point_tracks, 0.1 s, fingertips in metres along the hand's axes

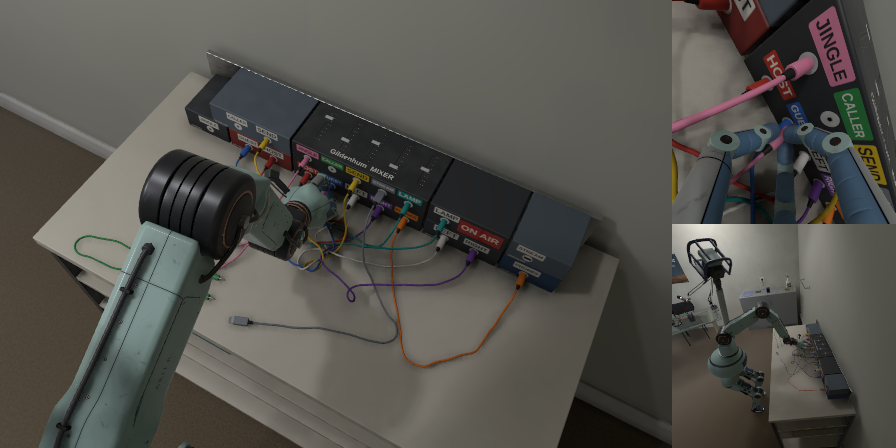R -27 -68 1210, 30 -34 89, 92 -15 -37, 8, tips 0 -14 146, 7 4 144, -11 8 147. Base. Camera 1046, 2 -52 -86
0: (301.8, 209.0, 1.103)
1: (315.9, 191.7, 1.215)
2: (328.0, 189.4, 1.205)
3 thumb: (0.000, -0.014, 0.146)
4 index: (0.007, 0.004, 0.144)
5 middle: (-0.011, 0.008, 0.147)
base: (0.000, 0.000, 0.000)

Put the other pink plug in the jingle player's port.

0: (300.6, 212.1, 1.109)
1: (315.4, 193.5, 1.220)
2: (328.8, 191.3, 1.208)
3 thumb: (0.000, -0.015, 0.146)
4 index: (0.009, 0.005, 0.144)
5 middle: (-0.013, 0.007, 0.147)
